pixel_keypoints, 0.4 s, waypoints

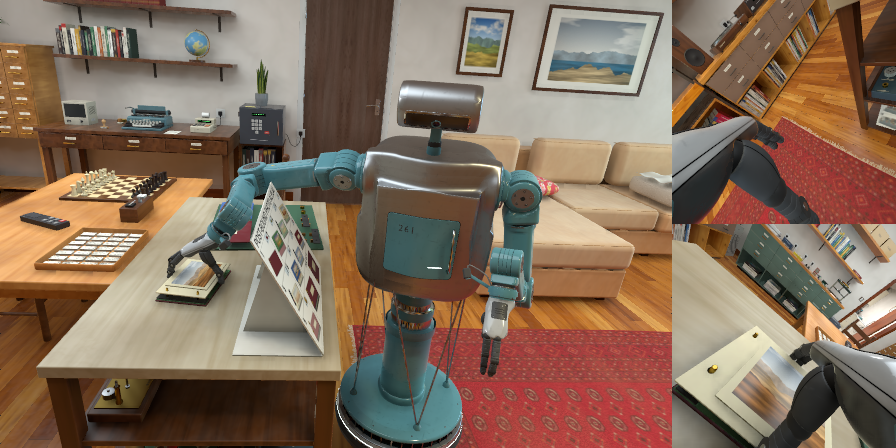R -378 149 1142, -8 93 36, -99 -11 6, 96, tips 16 -23 117, 21 117 117, 4 116 119. L 361 308 1018, -2 86 50, 27 -48 83, 96, tips 15 12 123, 21 -106 124, 4 -106 125. Base. Camera 1388, 6 -93 -36

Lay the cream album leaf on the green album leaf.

R359524503t498502501i500494502m500497501 B500500500
